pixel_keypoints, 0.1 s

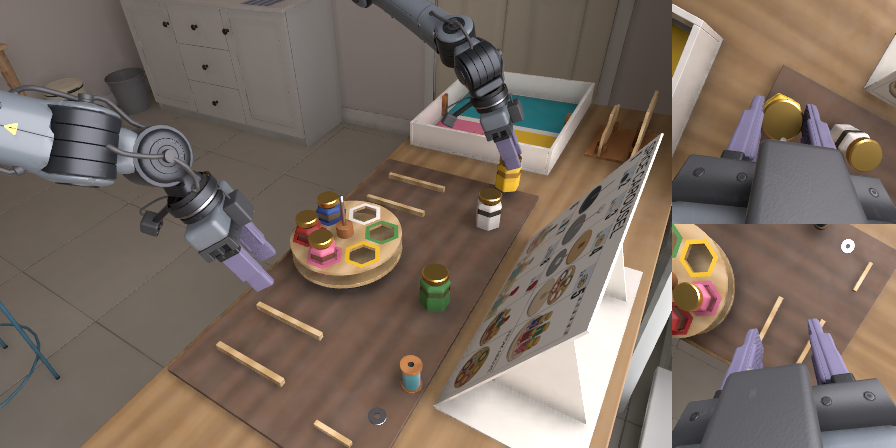R -104 58 674, 52 66 55, 5 61 -79, 50. L 364 -138 988, 48 76 44, -30 62 -73, 42. Base. Camera 1402, -10 -78 -62

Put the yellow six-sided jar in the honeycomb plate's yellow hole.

R369474500 L638315487657402490660384480
